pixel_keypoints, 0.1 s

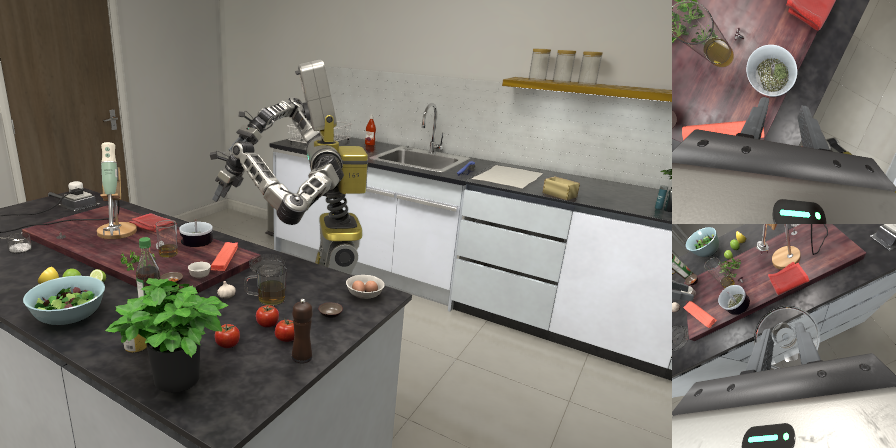R -434 -315 2273, -61 75 -26, -65 -29 70, 31. L -427 -103 1958, -50 74 46, 33 -33 88, 42. Base. Camera 831, 3 -93 -36

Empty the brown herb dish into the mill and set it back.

R416360500400391502396387498 L397419500388453500379460500 B500500499
